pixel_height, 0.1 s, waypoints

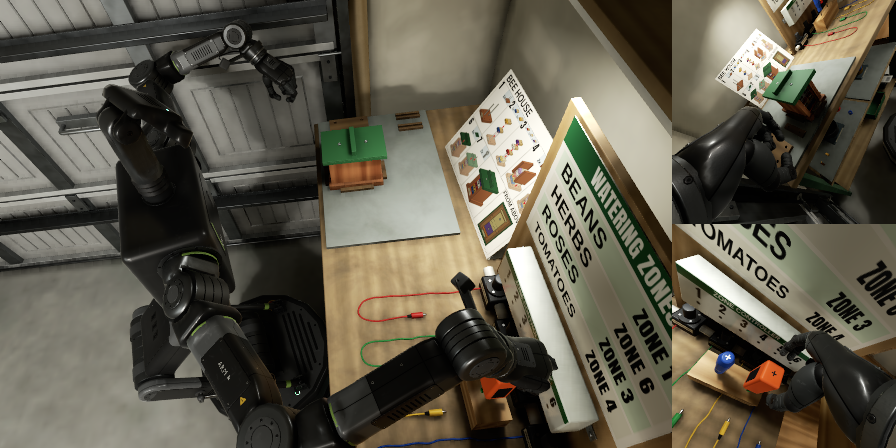R 222 763 221, -2 100 1, 100 2 7, 65, tips 15 7 125, 24 87 125, 6 87 126, -10 40 66, -22 39 59. L -231 829 1047, 11 99 -6, -87 12 48, 10, tips 18 -29 106, 18 -64 108, 6 -43 74, -10 -40 66, -21 -39 59. Base. Camera 1015, -8 81 58, 100 9 0

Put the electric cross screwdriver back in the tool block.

R487365286500499500504t500498500i500502500m500502500r500500500l500500500 L284100187500501500501t500501500i500501500m500500499r500500500l500500499
